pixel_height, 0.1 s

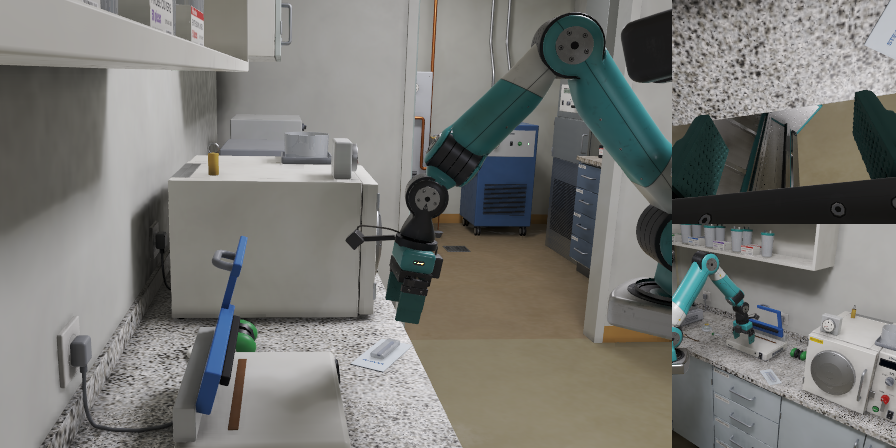R 121 373 1076, -16 99 -1, -8 0 100, 94. Camera 547, 1 22 98, 100 -2 0

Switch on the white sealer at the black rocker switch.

R401303175500500500500
